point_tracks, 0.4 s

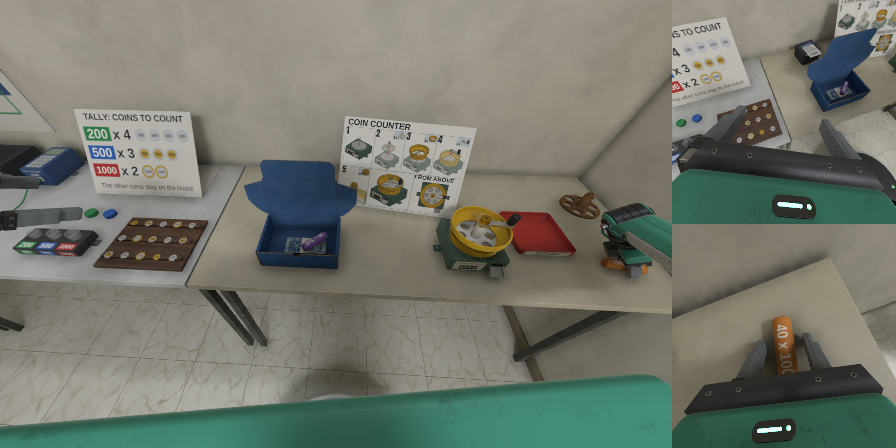R 863 122 729, 60 64 49, -25 73 -64, 54. L -482 -44 416, 31 -13 94, 86 46 -22, 110. Base. Head -4 48. Camera 1443, 0 -67 -74
0: (627.2, 240.0, 0.670)
1: (621.6, 254.4, 0.753)
2: (634.6, 275.5, 0.705)
10: (-89.6, 199.7, 0.303)
11: (72.3, 214.2, 0.401)
12: (25.5, 180.5, 0.430)
base: (0.000, 0.000, 0.000)
head: (-0.069, 0.837)

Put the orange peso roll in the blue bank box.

0: (627.4, 240.4, 0.670)
1: (625.2, 260.0, 0.740)
2: (631.2, 269.8, 0.718)
10: (-89.6, 199.7, 0.303)
11: (72.3, 214.3, 0.401)
12: (25.5, 180.5, 0.430)
